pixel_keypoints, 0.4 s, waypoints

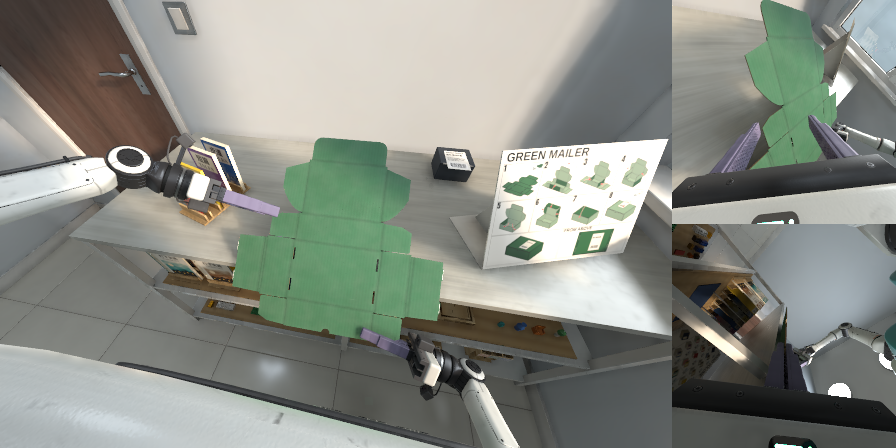R 75 274 565, -93 -36 11, -12 0 -99, 3. L -171 -35 553, 79 26 56, 56 9 -83, 90. Base. Head 11 49. Camera 1313, 0 -66 -75

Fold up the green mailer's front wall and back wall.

R574690500528658493528662506 L392460576445483527438481539 B500500500
